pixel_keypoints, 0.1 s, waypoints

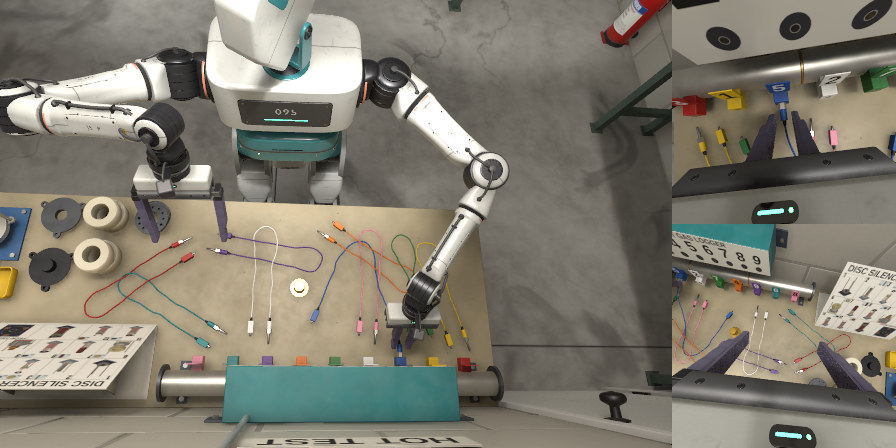R -306 22 849, -6 71 70, -100 1 -10, 128. L 178 326 1108, -8 70 71, -100 -3 -9, 29. Base. Camera 1214, 9 -32 -94

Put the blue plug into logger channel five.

R342449500 L574626477556662478573663478 B500500500
